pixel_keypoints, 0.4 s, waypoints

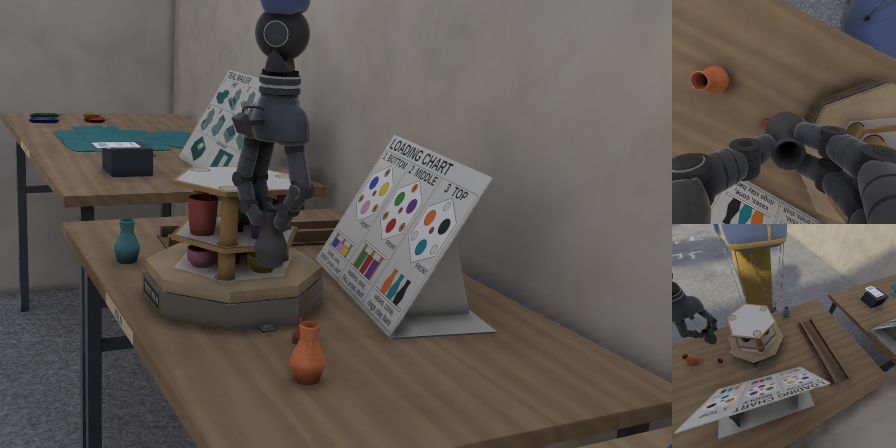R -93 -14 1246, -7 96 25, -74 -22 64, 15, tips 0 -19 176, 15 19 178, -15 19 178. Base. Camera 507, 7 -97 -25

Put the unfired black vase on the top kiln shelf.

R442222555442340558433337550t500510496i500491497m500491497 B500500500
